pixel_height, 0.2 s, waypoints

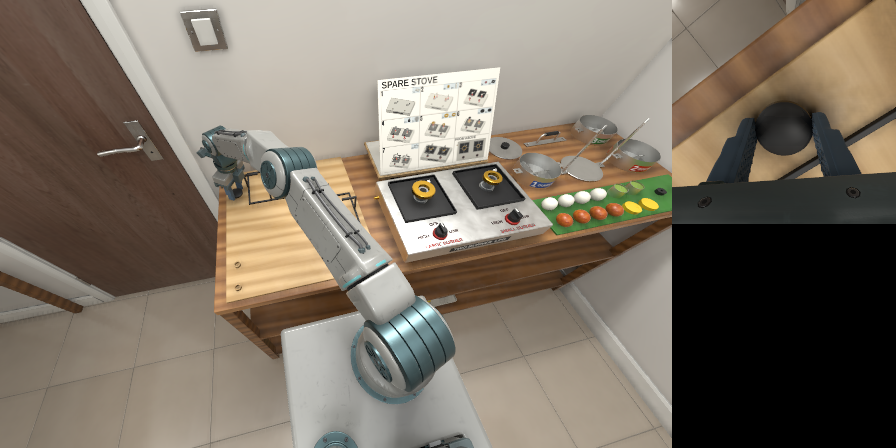R -362 700 646, -9 100 3, 30 0 95, 45. Base. Head -14 54. Camera 727, 0 81 58, 100 0 0

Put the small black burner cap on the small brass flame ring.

R232184061500500500490
